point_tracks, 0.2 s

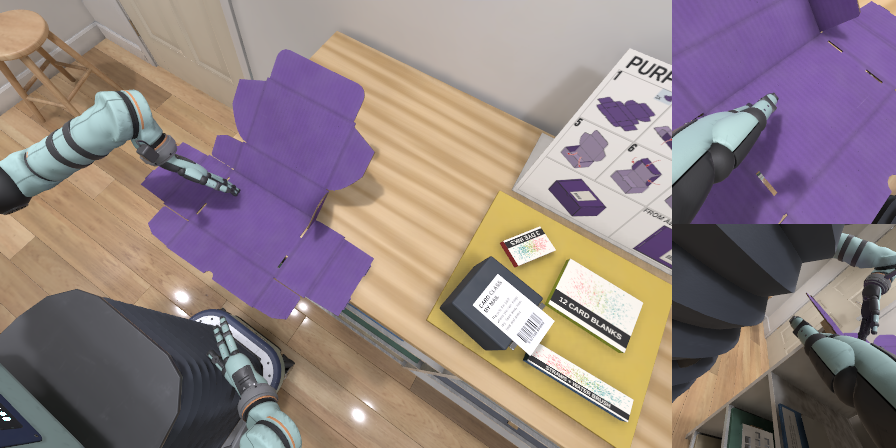R -190 272 650, -19 10 98, -51 -86 -1, 24, tips 47 87 62, 23 119 84, 4 129 86. L -280 -32 650, -4 94 34, -67 23 -71, 27, tips 46 -87 63, 23 -120 81, 11 -133 80. Base. Camera 1440, 1 -38 -93
0: (234.0, 379.5, 0.533)
1: (246.6, 366.6, 0.650)
2: (235.6, 348.1, 0.650)
3: (0.047, 0.087, 0.062)
4: (0.023, 0.119, 0.084)
5: (0.004, 0.129, 0.086)
10: (189.7, 146.6, 0.609)
11: (184.9, 209.3, 0.633)
12: (207.6, 204.9, 0.666)
13: (0.046, -0.087, 0.063)
14: (0.023, -0.120, 0.081)
15: (0.011, -0.133, 0.080)
base: (0.000, 0.000, 0.000)

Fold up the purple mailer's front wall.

0: (231.9, 371.6, 0.540)
1: (245.3, 360.3, 0.657)
2: (235.2, 341.4, 0.657)
3: (0.047, 0.088, 0.062)
4: (0.022, 0.122, 0.079)
5: (0.004, 0.128, 0.086)
10: (192.9, 149.1, 0.618)
11: (189.4, 210.4, 0.643)
12: (204.5, 207.8, 0.667)
15: (-0.009, -0.122, 0.091)
